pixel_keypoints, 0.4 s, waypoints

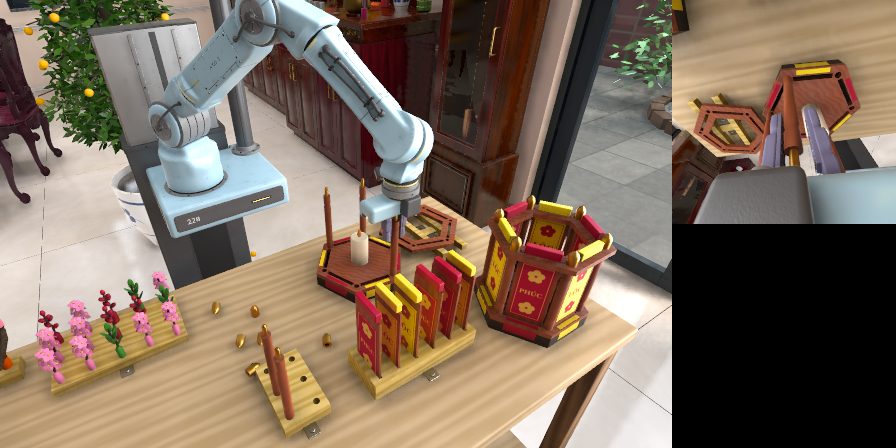R 122 14 803, 4 82 57, -87 31 -39, 21. Camera 615, -4 -82 -57

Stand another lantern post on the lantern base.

R565416488571493490554503489
